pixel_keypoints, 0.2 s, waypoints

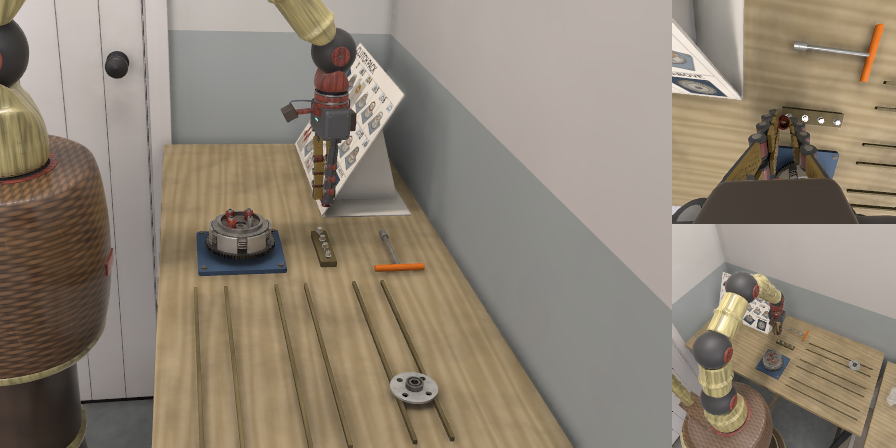R -19 -63 1551, -5 90 44, 32 44 -84, 15. Base. Camera 1544, 6 -90 -44

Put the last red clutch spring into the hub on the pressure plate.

R477356486474440486473448487 B500500500
